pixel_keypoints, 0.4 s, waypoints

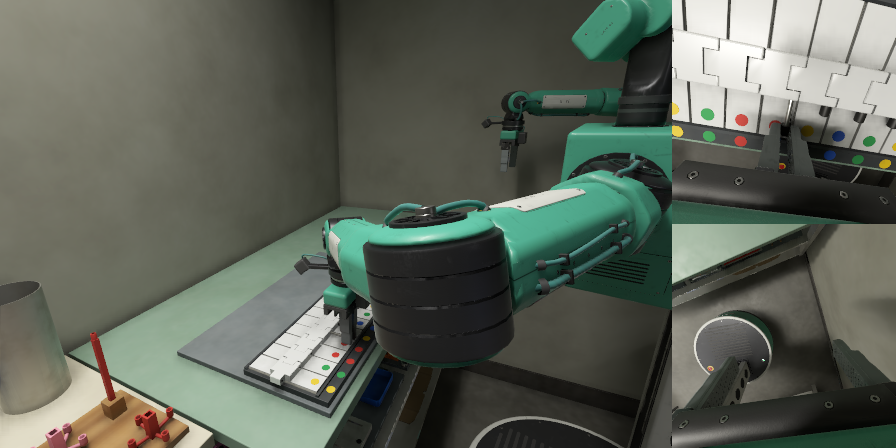R 598 -201 1208, 4 95 30, 61 -26 75, 110. L 26 221 694, 4 95 30, 46 -29 84, 9. Base. Camera 465, -4 -95 -30

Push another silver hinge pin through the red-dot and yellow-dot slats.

R674359500 L497579520501654514497662525 B500500500
